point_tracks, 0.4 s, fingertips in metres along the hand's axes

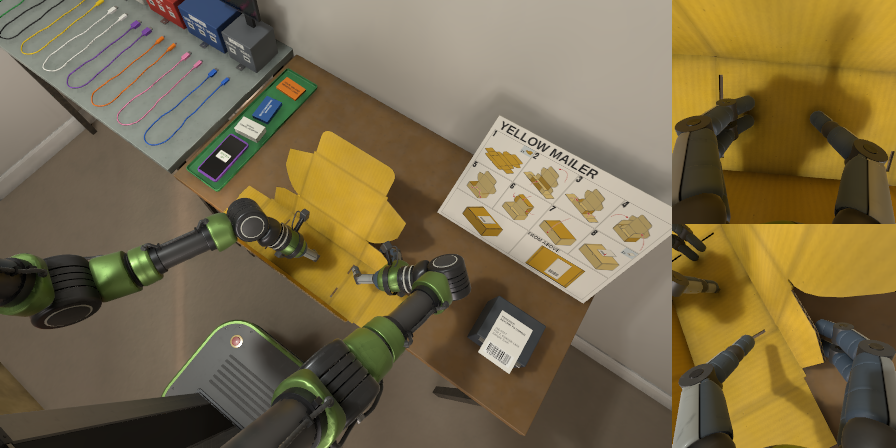R 88 98 948, -36 -17 92, 87 -41 26, 66, tips 0 -42 146, 12 41 146, -12 41 147. L -90 53 990, 17 10 98, 80 57 -20, 62, tips 0 38 145, 12 -40 147, -12 -41 146. Base. Camera 1757, -2 -38 -93
0: (393.8, 276.3, 0.837)
1: (355.4, 269.4, 0.936)
2: (384.3, 254.6, 0.959)
3 thumb: (0.000, -0.042, 0.146)
4 index: (0.012, 0.041, 0.146)
5 middle: (-0.012, 0.041, 0.147)
10: (287.3, 240.7, 0.872)
11: (312.9, 252.2, 0.982)
12: (288.6, 234.4, 0.998)
13 thumb: (0.000, 0.038, 0.145)
14 index: (0.012, -0.040, 0.147)
15 middle: (-0.012, -0.041, 0.146)
base: (0.000, 0.000, 0.000)

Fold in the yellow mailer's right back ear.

0: (367.4, 299.4, 0.814)
1: (335.0, 273.0, 0.910)
2: (368.4, 271.9, 0.932)
10: (288.0, 242.4, 0.882)
11: (313.3, 254.0, 0.992)
12: (287.3, 235.0, 1.008)
13 thumb: (0.000, 0.047, 0.147)
14 index: (0.012, -0.040, 0.146)
15 middle: (-0.012, -0.038, 0.147)
